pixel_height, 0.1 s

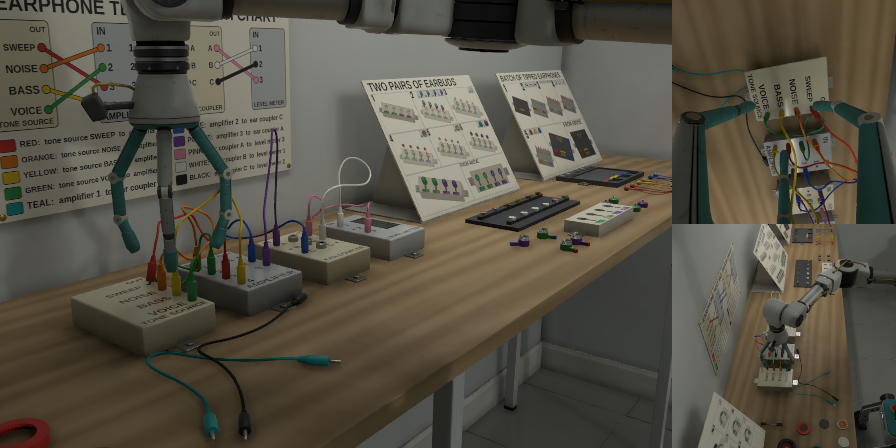R -194 224 773, 0 100 0, -17 0 98, 99, tips 0 -56 200, 48 28 200, -48 28 200. Base. Camera 318, 0 25 97, 100 0 0

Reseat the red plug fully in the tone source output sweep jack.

R173241101500500500499t500499500i500500500m500500500 B500500500
